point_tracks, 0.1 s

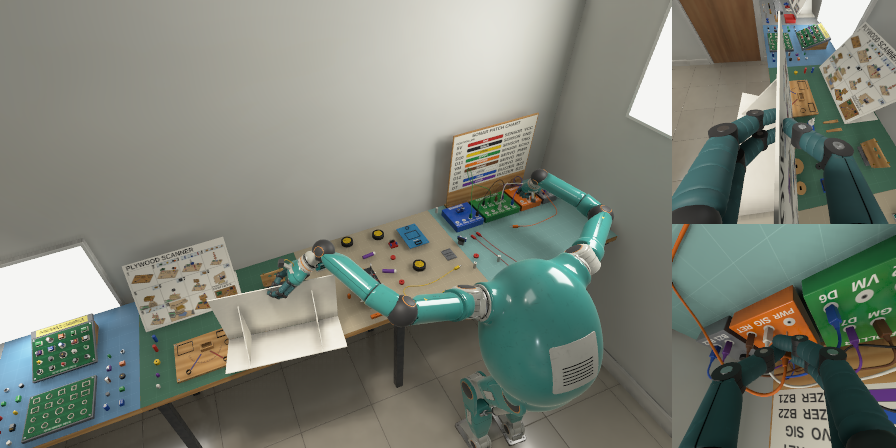R 952 -147 2160, 17 27 95, -99 3 17, 0, tips 0 -7 144, 12 -4 141, -12 12 148. L -209 221 1432, -72 59 36, -16 -65 74, 0, tips 0 5 145, 12 -11 145, -12 -6 145. Base. Camera 2305, -8 -75 -66
0: (531.7, 185.1, 2.046)
1: (527.5, 193.5, 2.158)
2: (523.3, 193.7, 2.161)
3: (0.000, -0.007, 0.144)
4: (0.012, -0.004, 0.141)
5: (-0.012, 0.012, 0.148)
10: (297.1, 269.9, 1.389)
11: (271.9, 287.4, 1.440)
12: (272.2, 292.0, 1.425)
13: (0.000, 0.005, 0.145)
14: (0.012, -0.011, 0.145)
15: (-0.012, -0.006, 0.145)
base: (0.000, 0.000, 0.000)

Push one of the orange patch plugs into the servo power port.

0: (529.4, 185.9, 2.061)
1: (526.1, 194.1, 2.172)
2: (521.9, 194.5, 2.176)
3: (0.000, 0.019, 0.127)
4: (0.012, -0.015, 0.134)
5: (-0.012, -0.021, 0.129)
10: (297.3, 269.8, 1.388)
11: (272.1, 287.3, 1.439)
12: (272.4, 291.9, 1.424)
13: (0.000, -0.021, 0.128)
14: (0.012, 0.010, 0.134)
15: (-0.012, 0.021, 0.128)
